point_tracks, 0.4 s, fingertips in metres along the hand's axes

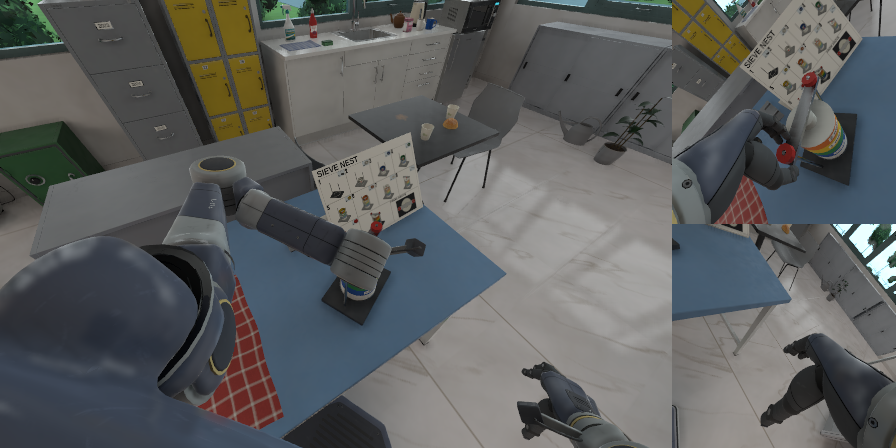R 392 357 497, 0 66 75, 50 -65 58, 96, tips 15 -12 123, 21 102 125, 4 107 125, -12 107 122, -28 105 102. L 29 102 567, 1 67 74, 19 73 -66, 42, tips 15 -18 124, 24 -75 125, 7 -76 126, -10 -40 66, -21 -40 60. Base. Head 30 48. Camera 1511, 0 -67 -75
0: (570.9, 389.9, 0.408)
1: (527.0, 431.8, 0.464)
2: (529.2, 370.6, 0.531)
3 thumb: (0.015, -0.012, 0.123)
4 index: (0.021, 0.102, 0.125)
5 middle: (0.004, 0.107, 0.125)
6 ring: (-0.012, 0.107, 0.122)
7 little: (-0.028, 0.105, 0.102)
10: (349.2, 234.0, 0.477)
11: (350.9, 278.8, 0.546)
12: (344.7, 255.9, 0.587)
13 thumb: (0.015, -0.018, 0.124)
14 index: (0.024, -0.075, 0.125)
15 middle: (0.007, -0.076, 0.126)
16 ring: (-0.010, -0.040, 0.066)
17 little: (-0.021, -0.040, 0.060)
base: (0.000, 0.000, 0.000)
head: (0.522, 0.839)

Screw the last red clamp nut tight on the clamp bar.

0: (571.3, 390.1, 0.407)
1: (527.2, 431.9, 0.463)
2: (529.4, 370.7, 0.531)
4 index: (0.021, 0.106, 0.123)
7 little: (-0.028, 0.105, 0.101)
10: (349.4, 232.8, 0.477)
11: (356.3, 275.1, 0.551)
12: (338.7, 257.0, 0.583)
